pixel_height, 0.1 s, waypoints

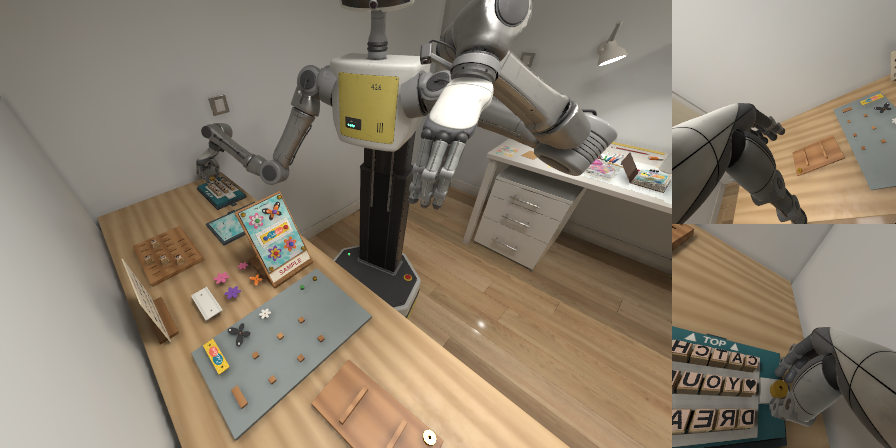R -642 662 1222, 1 100 2, -96 1 -27, 30, tips 15 27 134, 26 73 136, 7 74 135, -11 44 71. L 149 238 407, 0 100 0, 52 0 85, 104, tips 9 10 133, 25 -112 135, 7 -113 135, -11 -113 131. Base. Camera 712, -3 63 78, 100 4 0

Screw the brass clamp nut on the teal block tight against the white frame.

R211176050498455500485t501507501i500492500m500493500r500499499 L431178473500500500500 B500500500
